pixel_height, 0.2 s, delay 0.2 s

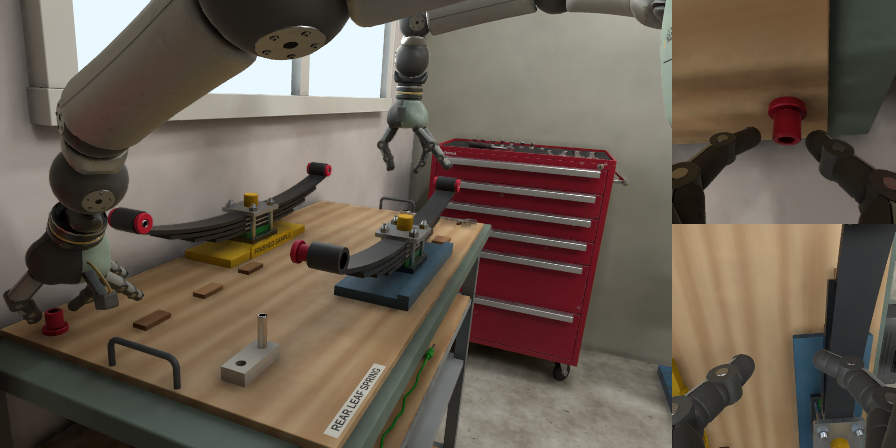R 164 155 1130, 1 100 0, 91 -1 -42, 44, tips 0 -32 145, 23 98 133, 0 30 147, -23 102 129. L -362 296 606, -43 83 35, -64 -1 -77, 33, tips 0 26 145, 23 -102 129, 0 -25 146, -23 -101 131. Base. Camera 343, 1 26 97, 100 -5 0

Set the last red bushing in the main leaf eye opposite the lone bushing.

R403164188500500500499t500500500i500504496m500500500r500500500 L055311041500500500499t500499500i500500500m500500500r500498498 B500500500
